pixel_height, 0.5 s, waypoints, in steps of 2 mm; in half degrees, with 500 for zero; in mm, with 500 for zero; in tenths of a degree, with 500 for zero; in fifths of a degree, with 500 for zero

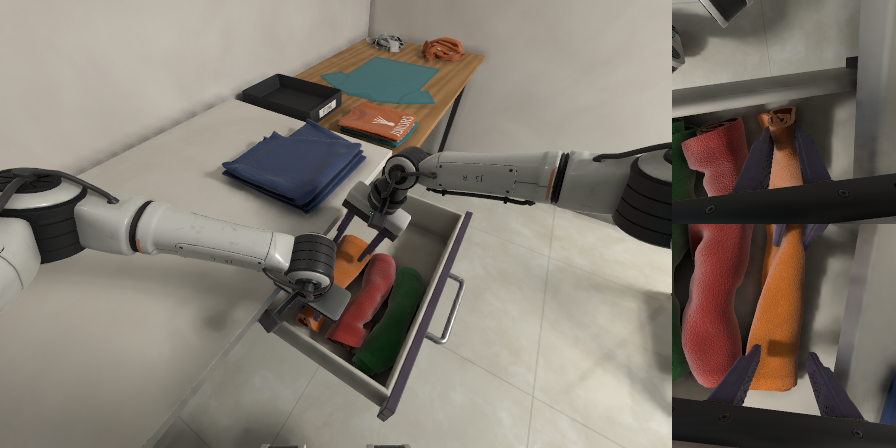R 34 523 387, -34 94 5, -80 -32 51, 63. L -54 559 244, -8 98 16, -86 -16 49, 27. Base. Head 0 49. Camera 1282, 0 75 66, 100 0 0

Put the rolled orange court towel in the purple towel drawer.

R343254360500500500498 L310309361500500500499 B500500500
